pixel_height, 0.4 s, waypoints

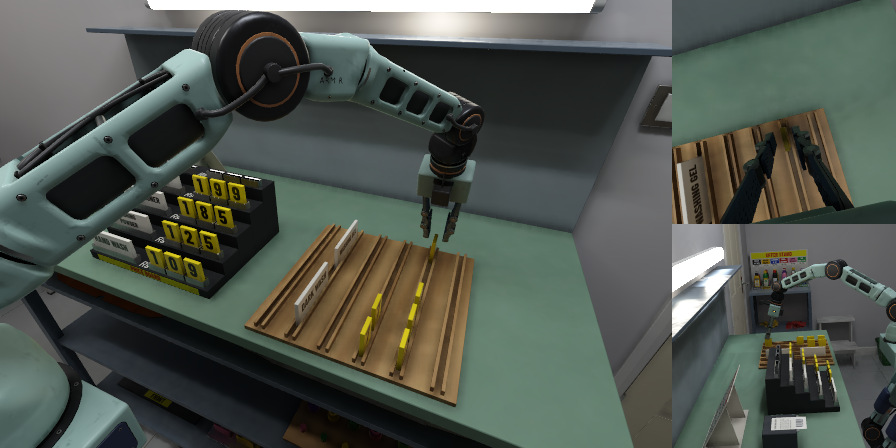R 228 414 634, 12 95 28, 92 -1 -39, 30. Base. Camera 505, 0 53 85, 100 -1 0

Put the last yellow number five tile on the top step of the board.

R434238067500500500500 B500500500
